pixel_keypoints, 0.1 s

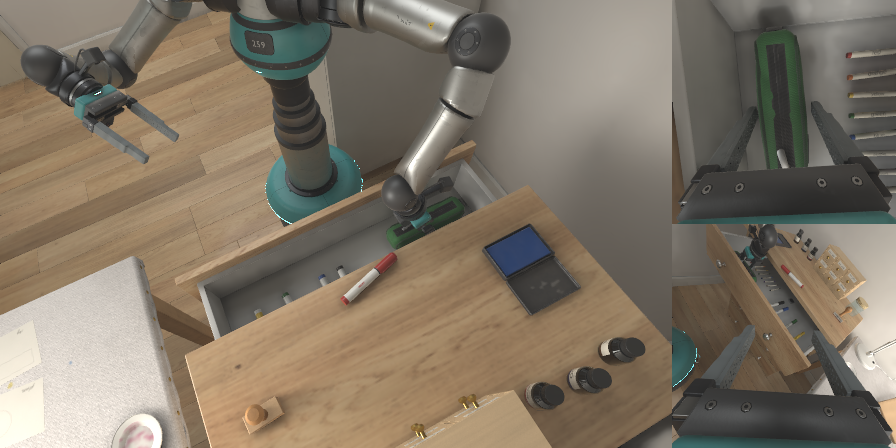R -337 -148 717, 79 58 17, -29 60 -75, 80. L 217 -2 915, 42 25 87, 44 78 -44, 75. Camera 858, -8 -45 -89

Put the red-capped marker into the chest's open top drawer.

L576475495
